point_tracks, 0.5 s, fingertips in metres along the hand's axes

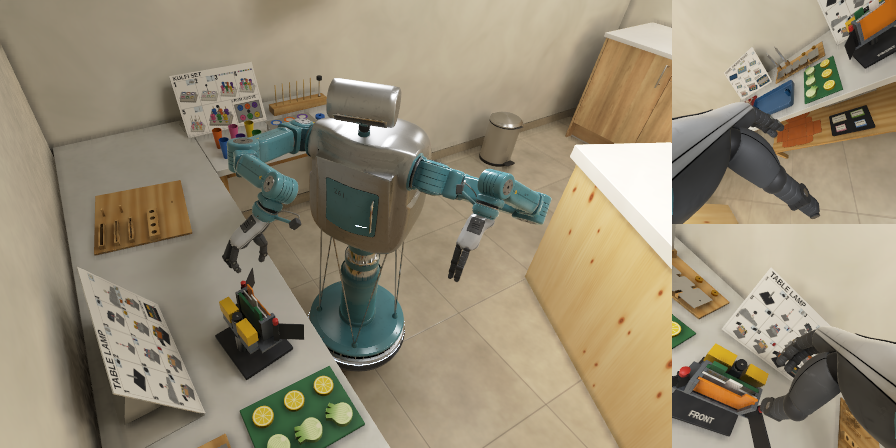R -226 99 1135, -3 75 66, -88 29 -38, 50, tips 15 14 124, 24 79 125, 7 80 125. L 330 99 1158, -3 75 66, 50 -56 66, 96, tips 15 12 123, 21 -106 124, 4 -106 125. Base. Camera 1129, 3 -75 -66
0: (243.1, 226.6, 1.056)
1: (260.8, 256.7, 1.148)
2: (235.1, 265.5, 1.122)
3 thumb: (0.015, 0.014, 0.124)
4 index: (0.024, 0.079, 0.125)
5 middle: (0.007, 0.080, 0.125)
10: (469.9, 226.7, 1.079)
11: (466.1, 247.5, 1.196)
12: (452.4, 274.4, 1.119)
13 thumb: (0.015, 0.012, 0.123)
14 index: (0.021, -0.106, 0.124)
15 middle: (0.004, -0.106, 0.125)
base: (0.000, 0.000, 0.000)

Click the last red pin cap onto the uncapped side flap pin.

done
